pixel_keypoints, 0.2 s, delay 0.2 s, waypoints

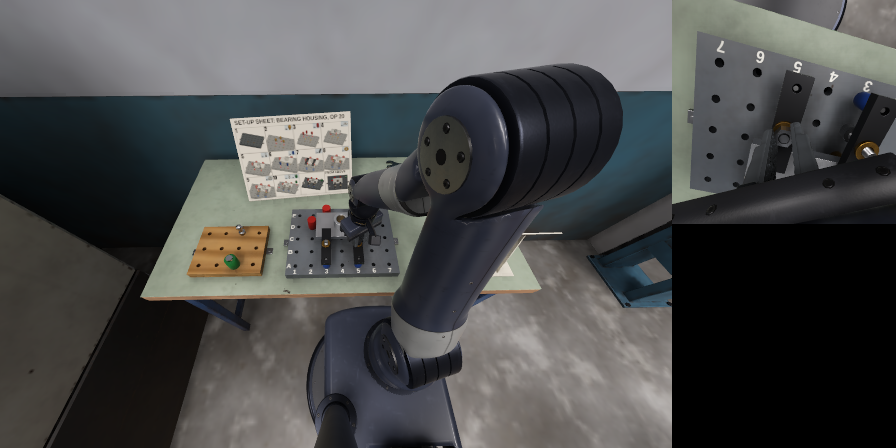R 70 50 688, 0 57 82, -84 44 -30, 18. Base. Head -1 55. Camera 694, 0 -57 -82

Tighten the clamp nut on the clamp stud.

R525488500527518502514528498 B500500500
